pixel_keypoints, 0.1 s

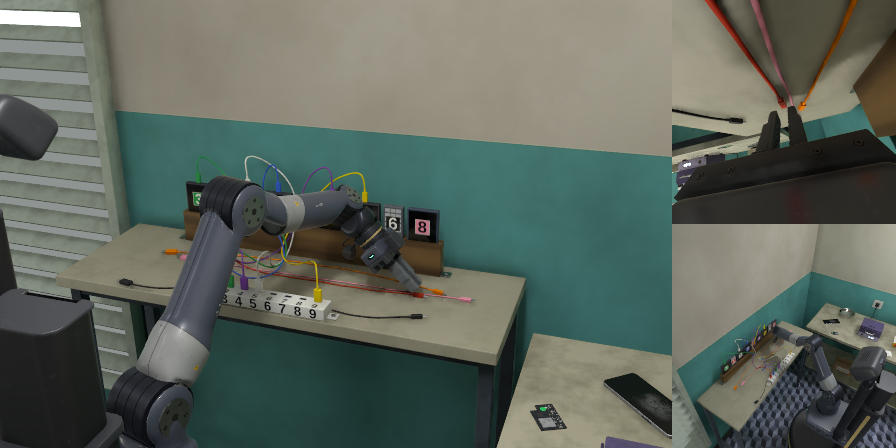R 164 126 1669, 67 74 3, 36 -36 86, 14. Base. Camera 1639, -2 -92 -38

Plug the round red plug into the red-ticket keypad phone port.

R539532503576598504579590501 B500500500
